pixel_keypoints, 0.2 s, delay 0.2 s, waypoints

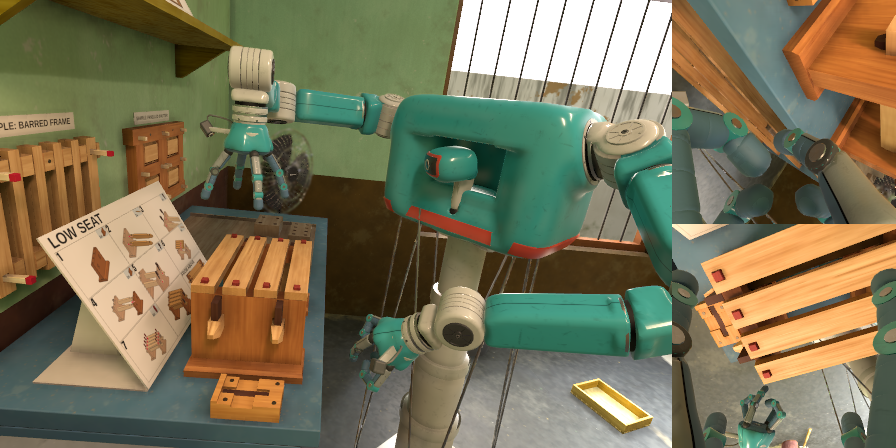R -164 -57 715, -11 95 30, 88 -5 47, 126, tips 0 -73 123, 74 0 123, 0 73 123, -73 0 123. L 35 234 681, -68 46 57, -73 -47 -49, 6, tips 0 0 123, 19 0 91, 0 -19 91, -19 0 91. Base. Camera 505, 10 -95 -31

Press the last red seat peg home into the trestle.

R385301525346402506418400543t500500500i499500500m500499500r499500500 L571667499515694501523700497t500500501i499500501m500499500r501500501 B500500500
